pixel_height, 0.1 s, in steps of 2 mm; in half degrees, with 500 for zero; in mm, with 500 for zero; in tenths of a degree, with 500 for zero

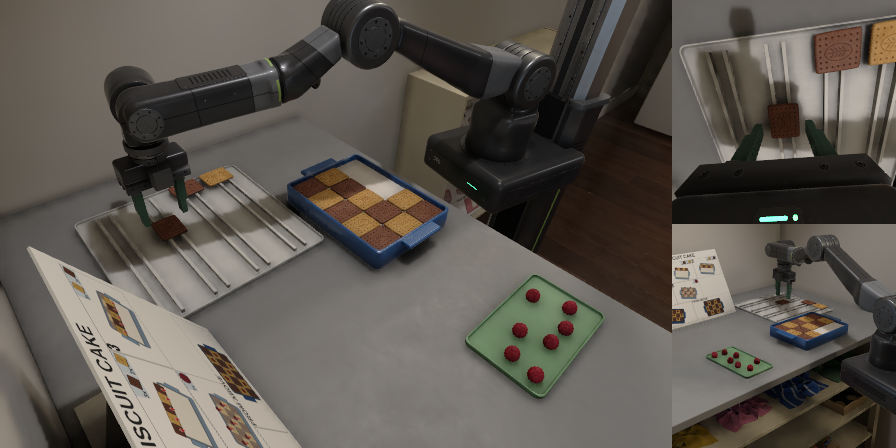R -296 518 642, 0 100 0, 77 0 64, 60. Base. Camera 1419, 3 64 77, 100 -4 0

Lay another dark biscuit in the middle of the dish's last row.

R166218443 B500500500
